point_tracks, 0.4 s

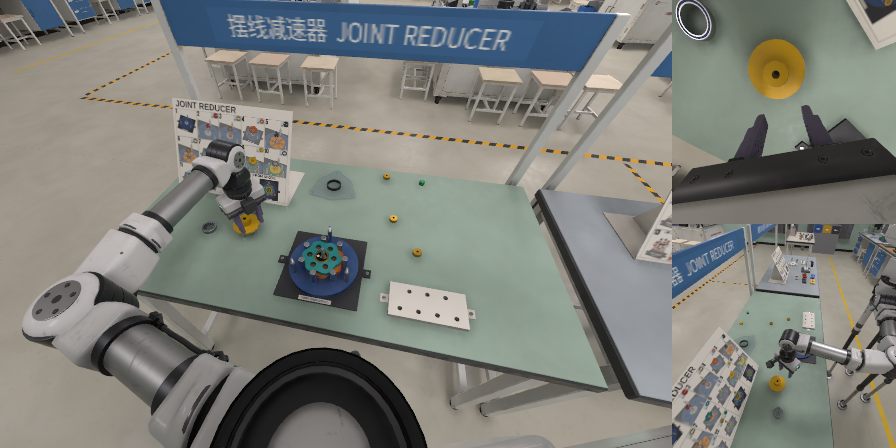R -243 -2 738, 0 66 75, 73 -51 45, 49. Base. Head -9 49. Camera 1426, 0 -66 -75
0: (238.5, 190.8, 0.647)
1: (239.5, 228.6, 0.722)
2: (260.5, 216.3, 0.753)
base: (0.000, 0.000, 0.000)
head: (-0.149, 0.849)

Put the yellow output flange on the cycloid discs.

0: (231.6, 185.0, 0.675)
1: (233.2, 221.9, 0.750)
2: (253.7, 210.4, 0.781)
